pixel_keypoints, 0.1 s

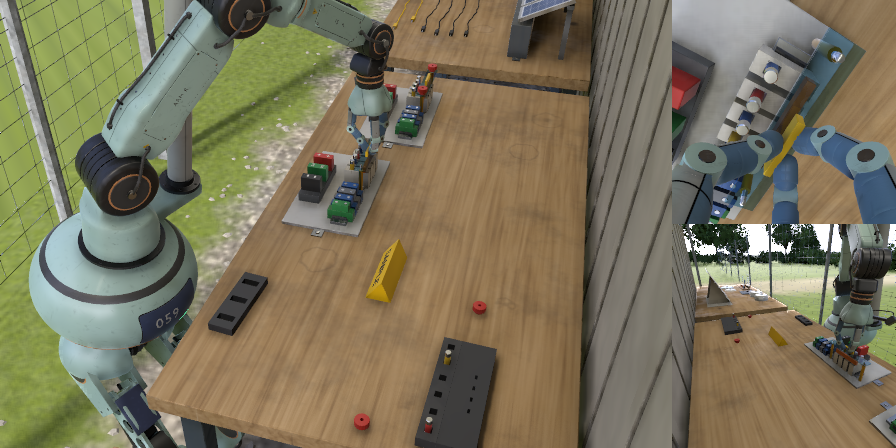R 76 -176 1625, 3 81 58, 96 15 -25, 9, tips 0 -9 147, 12 8 147, -11 8 147. Base. Camera 935, 0 -80 -60

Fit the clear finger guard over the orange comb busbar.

R533312502528383501537385502t500512494i495492497m504492497 B500500500
